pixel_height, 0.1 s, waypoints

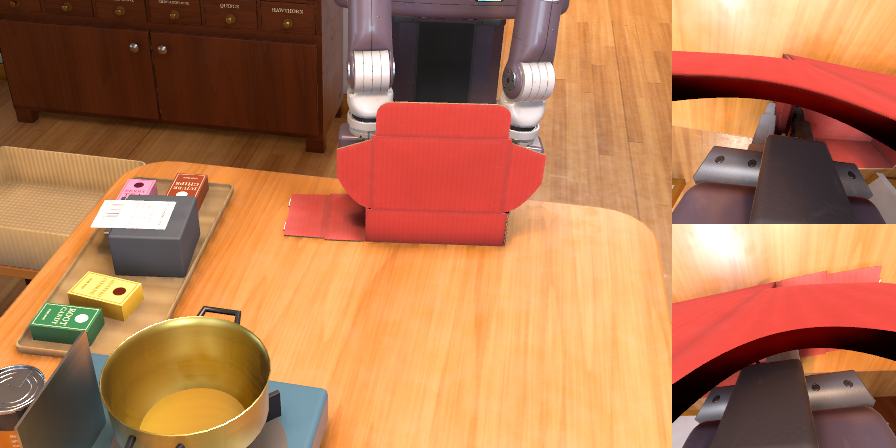R 50 743 1190, 0 100 0, -100 0 7, 2. L 262 753 1179, -12 99 0, -99 -12 6, 26. Base. Camera 789, 0 56 83, 100 1 0

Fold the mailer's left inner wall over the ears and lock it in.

R367195045500501500498 L498205032499500487489 B500500500
